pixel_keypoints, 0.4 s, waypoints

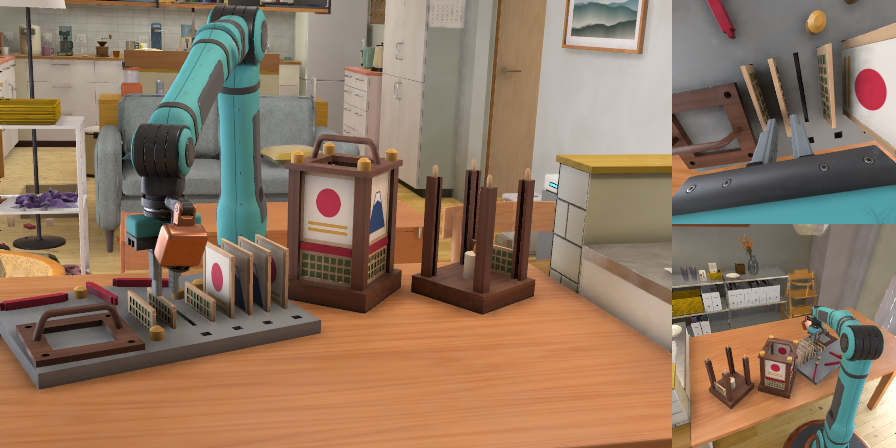R -278 102 1376, -3 97 24, 84 -11 54, 18. Camera 519, 3 -97 -24

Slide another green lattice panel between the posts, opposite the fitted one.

R330505505321614505343608505
